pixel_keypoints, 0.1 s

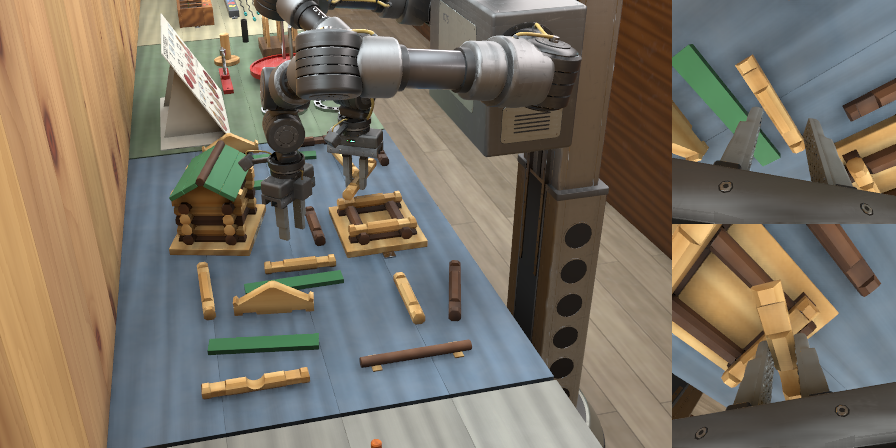R 43 -90 1690, 4 87 49, -94 -14 31, 21. L -86 8 1531, 5 87 49, 55 -43 71, 40. Base. Camera 838, -4 -87 -49

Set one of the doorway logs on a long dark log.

R542367477547444482537445475 L416434484433509482409525489 B500500500
